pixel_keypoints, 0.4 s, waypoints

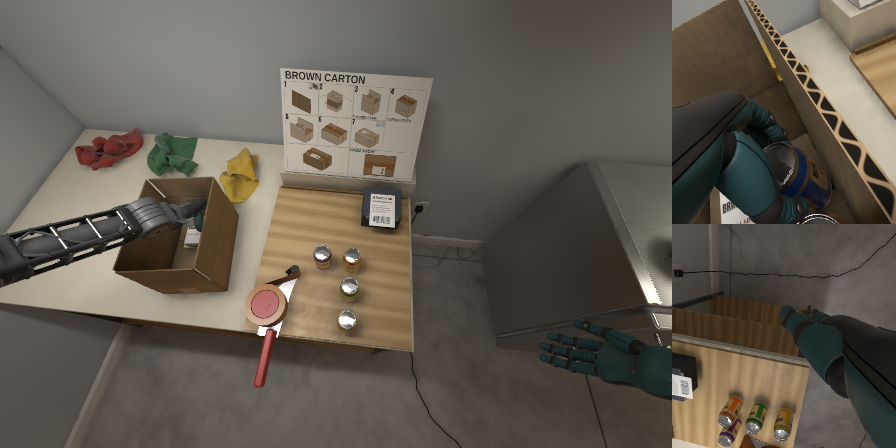R 360 164 445, -77 -35 54, 30 55 78, 30, tips 56 103 75, 27 143 97, 5 153 102, -18 145 97. L -371 3 810, 18 53 83, 4 84 -55, 46, tips 15 -15 124, 24 -76 125, 6 -76 125, -10 -42 56. Base. Head 10 62. Camera 1598, 0 -47 -88

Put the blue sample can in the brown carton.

R814713501718639505709650497t501500500i500500500m500500500r500501500 L352464503376511508379489498t502477496i499511498m500511497r500500500 B500500500
